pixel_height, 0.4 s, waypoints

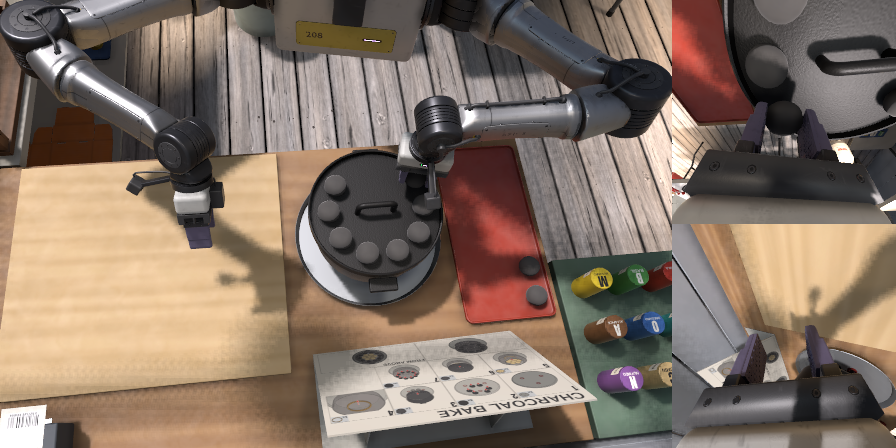R -187 876 327, 5 85 -53, -8 53 84, 50. L 211 883 457, 0 100 -1, -99 0 16, 40. Base. Camera 1075, 6 93 37, 100 -6 0

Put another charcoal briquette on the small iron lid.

R201230199 L410178166500500501490 B500500500
